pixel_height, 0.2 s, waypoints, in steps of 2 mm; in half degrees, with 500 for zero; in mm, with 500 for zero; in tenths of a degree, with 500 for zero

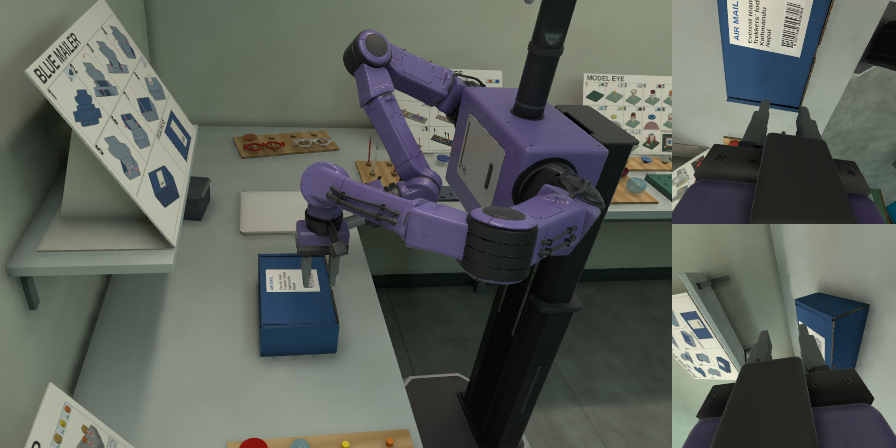R 49 665 1053, -93 35 -13, 35 94 4, 40. L 17 675 840, 0 100 0, 99 0 13, 40. Base. Camera 1661, 4 54 84, 100 -8 0

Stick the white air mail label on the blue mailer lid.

R334216498500500500500 L322287502500500499500 B500500500
